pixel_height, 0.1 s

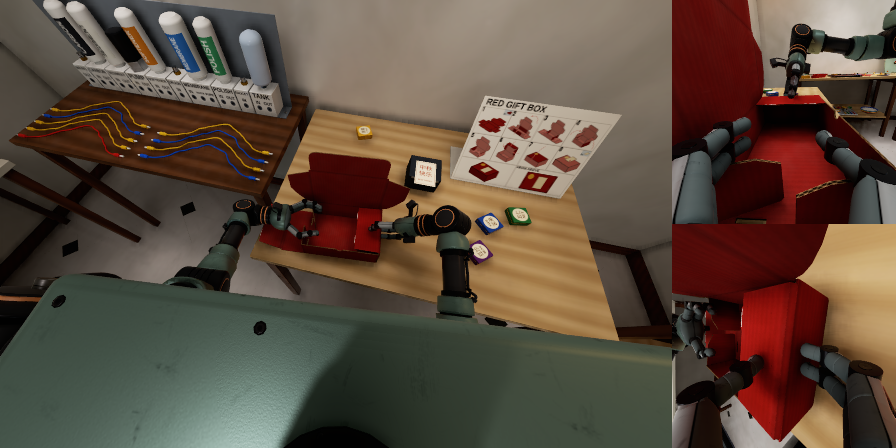R 139 662 323, -62 74 26, 77 63 4, 39, tips 0 -30 143, 12 26 145, -12 25 145. L -67 652 357, 99 6 -8, -9 10 -99, 71, tips 0 44 146, 12 -44 147, -12 -44 147. Base. Camera 739, 0 88 47, 100 0 0

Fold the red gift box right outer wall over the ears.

R376230066499502492514t500491502i500505502m500505502 L315222076495500499501t500501500m500500500 B500500500
